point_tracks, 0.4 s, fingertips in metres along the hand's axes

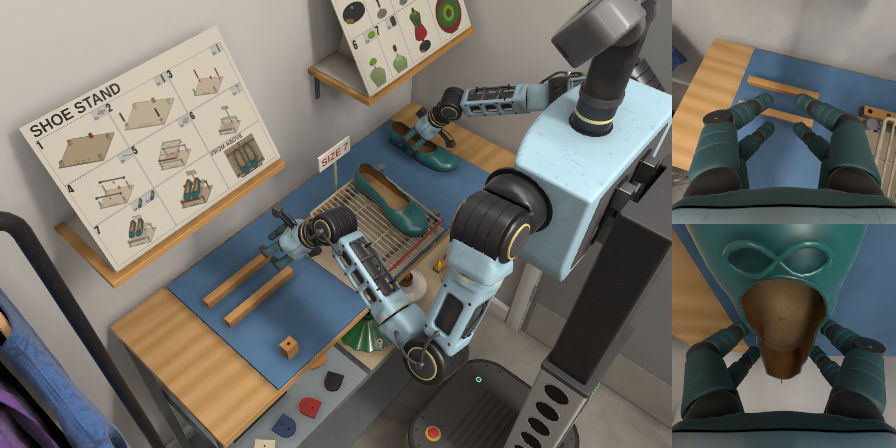R 232 -249 1814, -36 33 87, -65 58 -49, 63, tips 19 -39 131, 19 41 131, -19 36 131, -19 -36 131. L -137 53 1343, -61 22 76, 47 -67 57, 21, tips 19 18 130, 19 -19 131, -19 -18 131, -19 19 131. Base. Camera 1253, -2 -66 -75
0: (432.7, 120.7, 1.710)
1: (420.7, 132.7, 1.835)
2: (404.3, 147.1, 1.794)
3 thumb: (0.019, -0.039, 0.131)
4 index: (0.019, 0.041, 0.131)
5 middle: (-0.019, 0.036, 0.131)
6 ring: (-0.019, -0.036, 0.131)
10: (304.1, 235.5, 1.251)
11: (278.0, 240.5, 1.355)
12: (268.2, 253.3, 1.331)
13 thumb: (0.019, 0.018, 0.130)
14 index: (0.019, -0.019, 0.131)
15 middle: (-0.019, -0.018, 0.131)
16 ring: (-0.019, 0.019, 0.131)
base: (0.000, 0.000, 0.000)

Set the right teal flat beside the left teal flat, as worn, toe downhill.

0: (434.0, 113.2, 1.686)
1: (420.2, 127.1, 1.807)
2: (406.6, 138.9, 1.774)
3 thumb: (0.019, -0.029, 0.130)
4 index: (0.019, 0.026, 0.129)
5 middle: (-0.019, 0.020, 0.129)
6 ring: (-0.019, -0.020, 0.128)
10: (304.1, 235.5, 1.251)
11: (278.1, 240.4, 1.355)
12: (268.2, 253.4, 1.331)
15 middle: (-0.019, -0.019, 0.131)
